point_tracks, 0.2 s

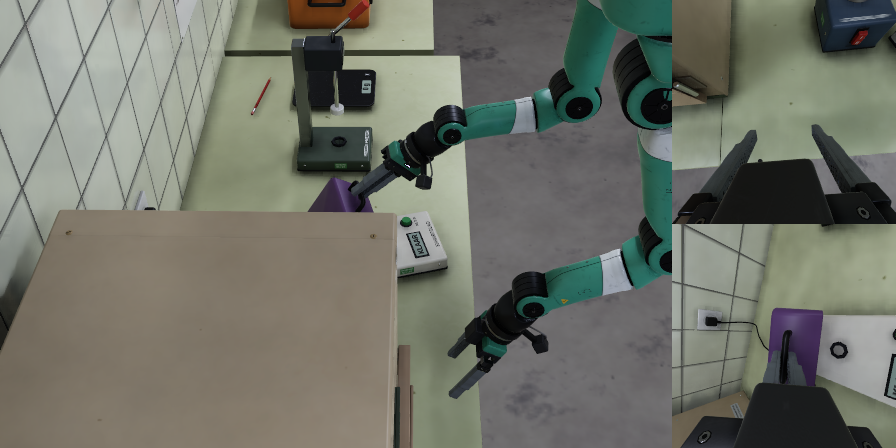R 50 -66 1868, -70 51 50, 71 40 58, 9. L 218 270 1659, -44 63 64, 7 -69 72, 80. Base. Camera 1442, -5 -72 -69
0: (402.4, 159.3, 1.808)
1: (354.5, 188.0, 1.859)
2: (364.3, 194.1, 1.876)
10: (490.2, 334.7, 1.582)
11: (453.6, 349.1, 1.695)
12: (455.1, 393.3, 1.623)
base: (0.000, 0.000, 0.000)

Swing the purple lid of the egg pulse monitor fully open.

0: (373.0, 158.8, 1.797)
1: (327.5, 190.3, 1.849)
2: (337.2, 195.5, 1.864)
10: (490.0, 334.6, 1.582)
11: (453.5, 349.0, 1.695)
12: (454.9, 393.2, 1.623)
